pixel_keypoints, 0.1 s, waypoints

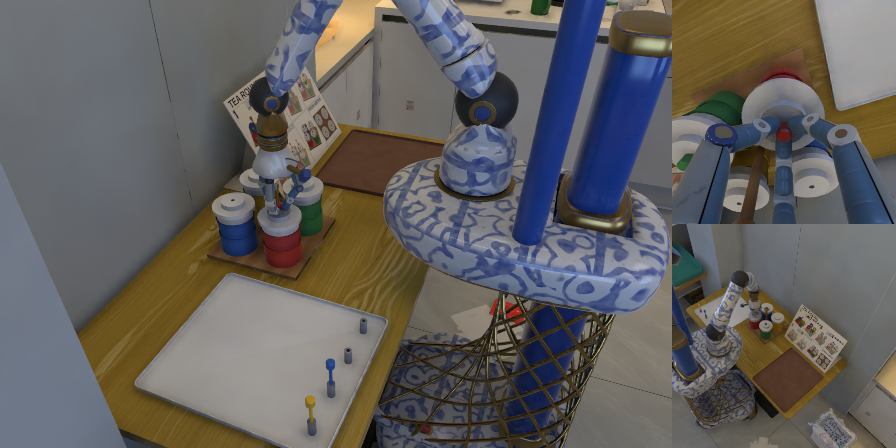R -124 -39 1177, 1 80 60, -96 18 -23, 11, tips 0 -14 146, 12 6 146, -11 6 146. Base. Camera 1558, -1 -80 -60

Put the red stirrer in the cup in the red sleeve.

R438400501452470502432475500t500492501i506504501m493504501 B500500500
